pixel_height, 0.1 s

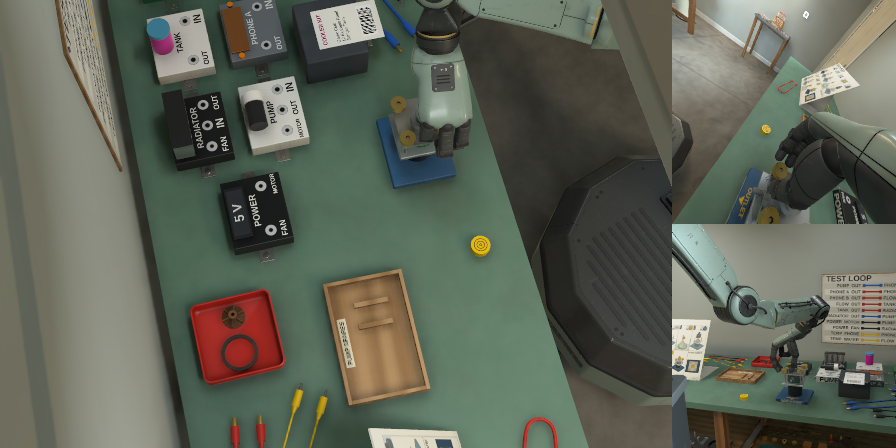R 186 1457 710, 0 100 0, 9 0 -100, 29, tips 19 32 148, 31 80 150, 8 81 150, -13 49 79. Base. Camera 1591, 1 94 35, 100 -1 0

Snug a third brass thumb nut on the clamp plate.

R444127134500500500491t500504500i500495499m500496500r500500500 B500500500
